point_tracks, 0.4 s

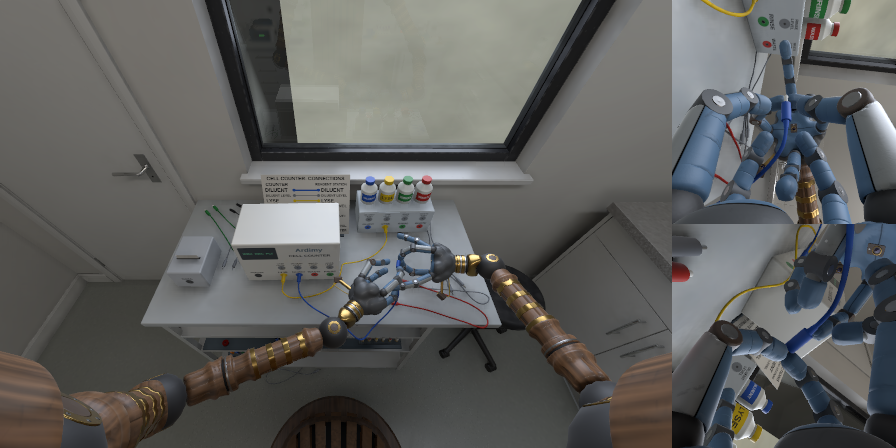R 215 122 929, -96 -4 29, -16 -75 -64, 0, tips 0 -9 163, 116 0 177, 0 9 163, -116 0 177. L 183 158 894, 68 -50 54, -52 -84 -13, 47, tips 0 33 179, 34 0 179, 0 -33 179, -34 0 179. Base. Head 0 50. Camera 1742, 0 -64 -77
0: (434.3, 261.3, 0.894)
1: (397.4, 260.4, 0.935)
2: (397.3, 256.5, 0.922)
3: (0.000, -0.009, 0.163)
4: (0.116, 0.000, 0.177)
5: (0.000, 0.009, 0.163)
6: (-0.116, 0.000, 0.177)
10: (367.9, 293.7, 0.830)
11: (385.0, 262.2, 0.890)
12: (394.9, 278.6, 0.899)
13: (0.000, 0.033, 0.179)
14: (0.034, 0.000, 0.179)
15: (0.000, -0.033, 0.179)
16: (-0.034, 0.000, 0.179)
base: (0.000, 0.000, 0.000)
head: (0.001, 0.874)

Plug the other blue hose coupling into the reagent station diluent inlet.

0: (434.3, 261.4, 0.894)
1: (397.4, 260.4, 0.935)
2: (397.3, 256.6, 0.922)
3: (0.000, 0.008, 0.147)
5: (0.000, -0.016, 0.137)
6: (-0.116, 0.000, 0.176)
10: (374.8, 289.2, 0.839)
11: (391.6, 258.7, 0.899)
12: (400.7, 274.1, 0.908)
13: (0.000, 0.032, 0.179)
14: (0.031, 0.000, 0.179)
15: (0.000, -0.031, 0.179)
16: (-0.032, 0.000, 0.179)
